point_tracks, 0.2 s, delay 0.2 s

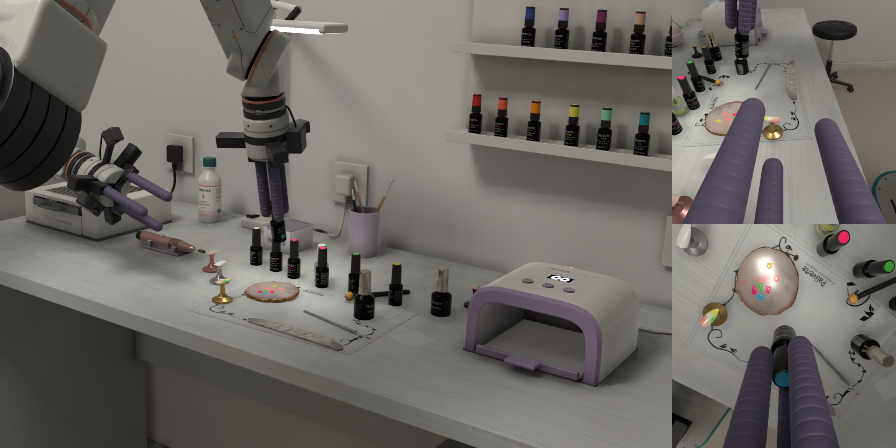R -92 -21 1422, 7 90 43, 68 -36 64, 15. L -293 -21 1494, 78 40 -48, -53 1 -85, 44. Camera 501, 3 -97 -26
0: (266.8, 135.7, 1.370)
1: (266.5, 213.3, 1.410)
2: (283.1, 205.2, 1.433)
10: (104.4, 181.7, 1.551)
11: (139.6, 210.0, 1.467)
12: (167.1, 210.0, 1.521)

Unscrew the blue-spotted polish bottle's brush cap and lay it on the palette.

0: (215.5, 127.6, 1.395)
1: (213.6, 204.4, 1.430)
2: (225.6, 202.2, 1.440)
10: (99.0, 201.9, 1.541)
11: (136.2, 214.2, 1.449)
12: (162.6, 223.6, 1.503)
